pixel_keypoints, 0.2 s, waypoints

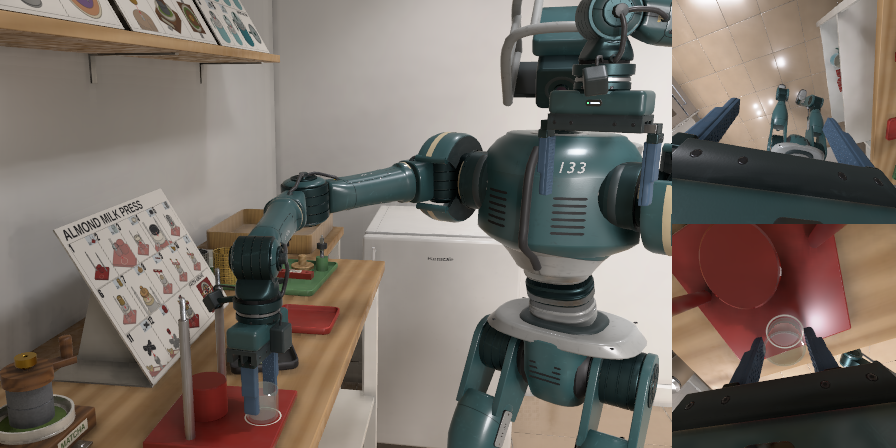R -109 251 930, 1 98 20, 32 -20 93, 52. L 319 -42 790, 0 98 21, -76 -14 63, 110. Base. Camera 491, 0 -98 -21

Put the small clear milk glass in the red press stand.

R423639501412773494437737505 L763300500 B500500500
